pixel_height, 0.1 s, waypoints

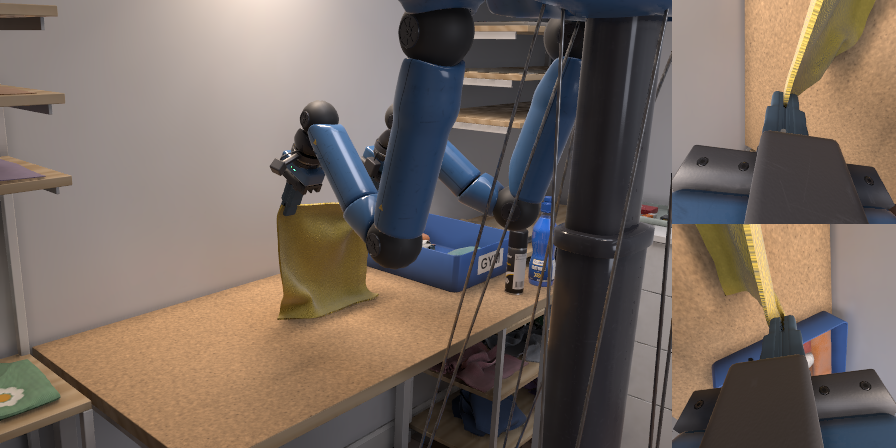R 82 367 1627, -30 90 32, -62 -44 65, 3. L -99 353 1458, -30 90 32, 62 44 -65, 4. Base. Camera 615, 0 26 97, 100 -1 0

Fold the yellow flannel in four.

R367185278499500500501 L287194292499500500501 B500499500
